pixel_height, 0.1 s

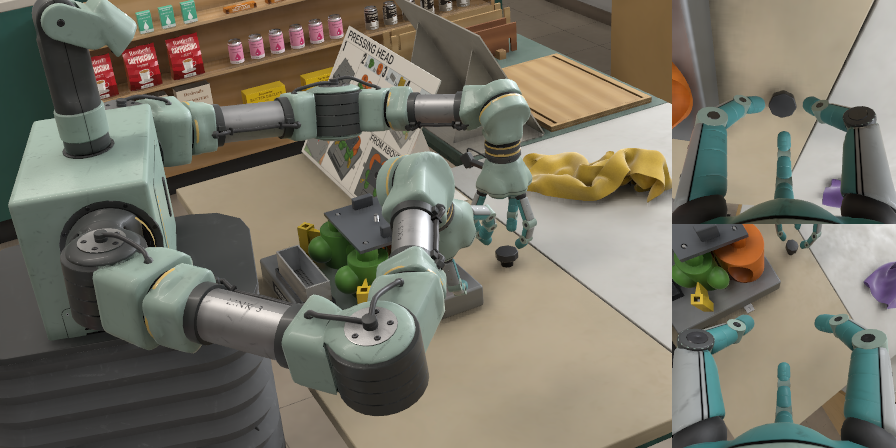R 87 740 1236, 23 77 59, 83 16 -53, 77, tips 0 -46 147, 41 24 147, -40 23 147. L 194 890 1534, 0 100 0, 41 0 91, 50, tips 0 33 146, 29 -17 147, -28 -16 146. Base. Camera 950, -6 48 88, 99 12 0

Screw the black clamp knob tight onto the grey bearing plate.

R457252210500500500501i500500500m500500500 L506238051500500500497t500498500i498501500m502501500 B500500500
